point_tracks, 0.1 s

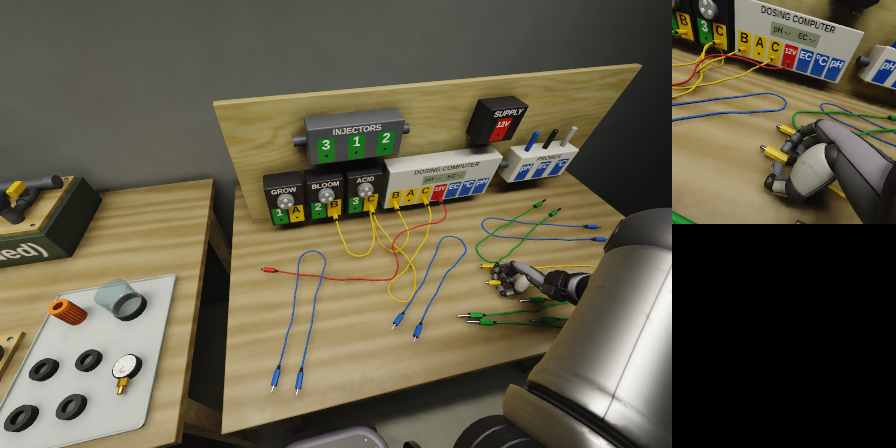R 397 151 675, -55 55 63, 2 -74 67, 6, tips 15 26 91, 15 53 92, 5 36 62, -8 34 55. Base. Head -12 48. Camera 603, 0 -67 -74
0: (543.1, 261.2, 0.600)
1: (495.5, 288.1, 0.666)
2: (491.6, 278.8, 0.684)
3: (0.015, 0.026, 0.091)
4: (0.015, 0.053, 0.092)
5: (0.005, 0.036, 0.062)
6: (-0.008, 0.034, 0.055)
base: (0.000, 0.000, 0.000)
head: (-0.209, 0.836)

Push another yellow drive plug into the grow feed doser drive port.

0: (543.1, 261.2, 0.600)
1: (495.2, 287.5, 0.667)
2: (491.8, 279.4, 0.682)
3: (0.015, 0.027, 0.090)
4: (0.015, 0.048, 0.092)
5: (0.005, 0.037, 0.062)
